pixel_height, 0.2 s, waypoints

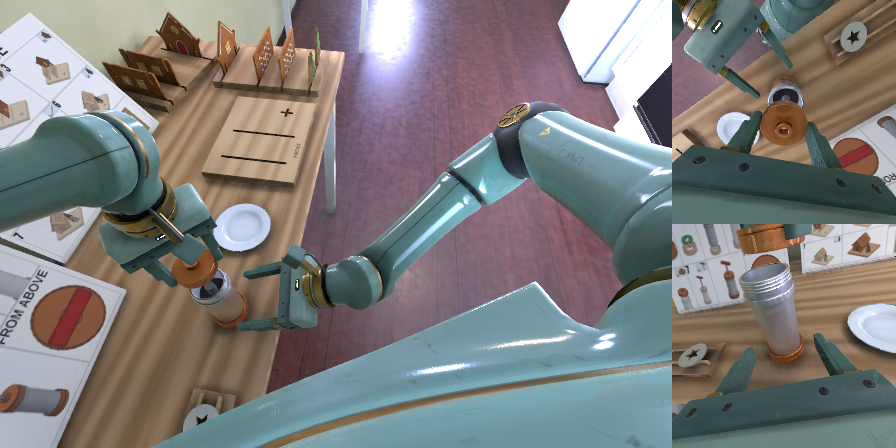R -149 536 183, -92 38 -2, -2 -1 100, 80. L -207 423 196, 3 100 -5, -80 0 -60, 60. Base. Camera 589, 0 85 53, 100 0 0

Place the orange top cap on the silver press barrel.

R239303034500500500498 L197271160491500493491 B500500500
